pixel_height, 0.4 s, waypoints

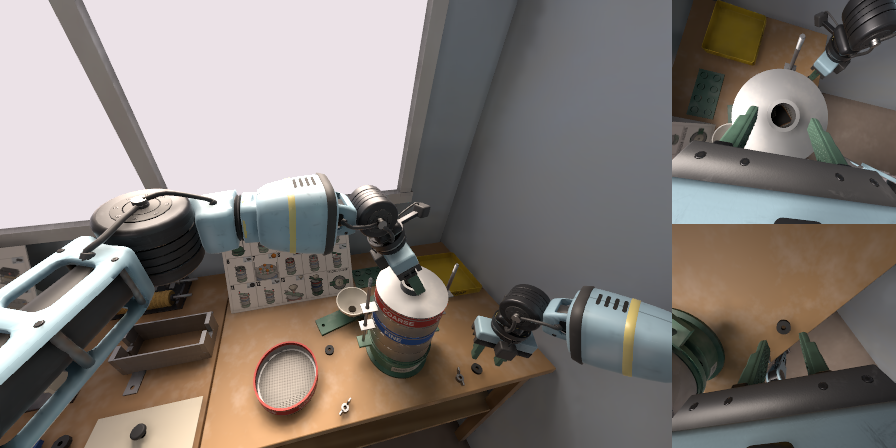R 383 622 299, 0 100 1, 95 1 -31, 42. L 163 391 363, 50 86 10, 21 -1 -98, 70. Base. Camera 696, 0 57 82, 100 0 0

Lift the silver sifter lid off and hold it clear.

R485355074500500500500 L411281278500501500500 B500500500
